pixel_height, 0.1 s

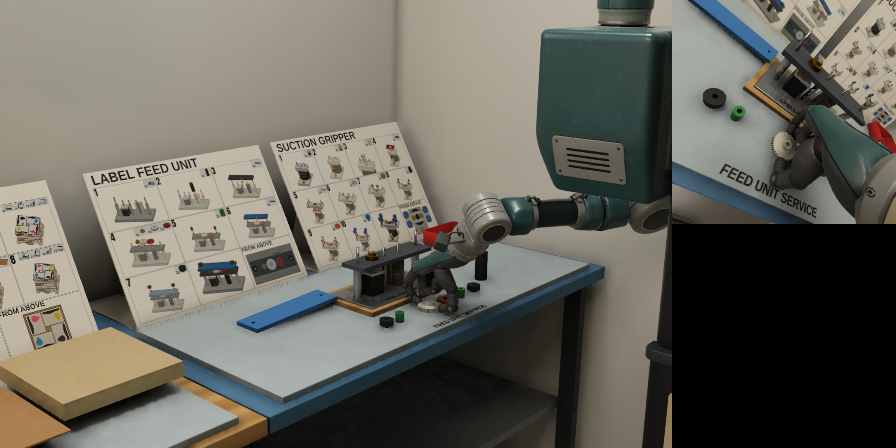R 174 587 1567, -1 100 1, -72 -1 70, 26, tips 16 19 106, 17 75 108, 6 45 63, -10 42 56, -22 41 51. Base. Camera 597, 0 26 97, 100 0 0

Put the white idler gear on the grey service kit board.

R430306017500500500503t499498500i500502500m500500500r500500500l500500500 B500500500
